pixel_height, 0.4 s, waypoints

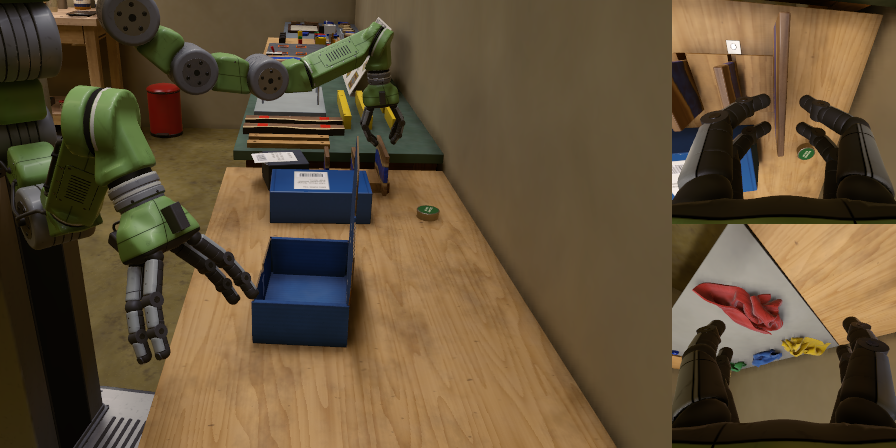R -146 409 606, 45 85 -28, 53 0 85, 126, tips 18 -74 147, 18 74 147, -18 74 147, -18 -74 147. L 145 466 1570, 14 99 1, 99 -14 6, 32, tips 18 24 146, 18 -23 147, -18 -23 147, -18 23 147. Base. Camera 603, 2 42 91, 100 -4 0

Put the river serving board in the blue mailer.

R198317195t500500500i500499500m500499500r500501500 L382146113500500500490t500495500i500505500m500505500r500495500 B500500500
